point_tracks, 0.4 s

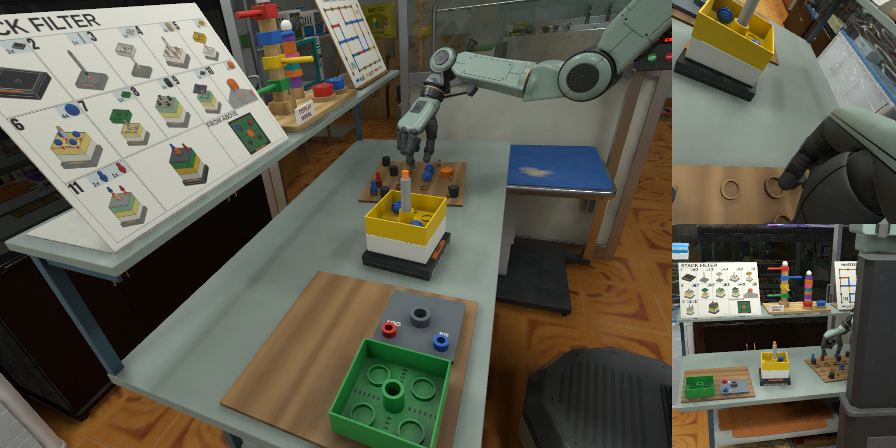R 235 -181 1030, 11 86 50, -81 37 -46, 21, tips 20 28 149, 20 84 150, 8 52 89, -13 49 80. Base. Camera 494, -12 -86 -50
0: (418.3, 116.2, 0.970)
1: (423.4, 156.8, 1.039)
2: (413.1, 161.1, 1.020)
3: (0.020, 0.028, 0.149)
4: (0.020, 0.084, 0.150)
5: (0.008, 0.052, 0.089)
6: (-0.013, 0.049, 0.080)
base: (0.000, 0.000, 0.000)

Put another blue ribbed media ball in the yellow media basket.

0: (421.9, 117.4, 1.032)
1: (426.1, 155.4, 1.104)
2: (417.3, 159.8, 1.082)
3: (0.020, 0.027, 0.149)
5: (0.008, 0.052, 0.090)
6: (-0.013, 0.048, 0.079)
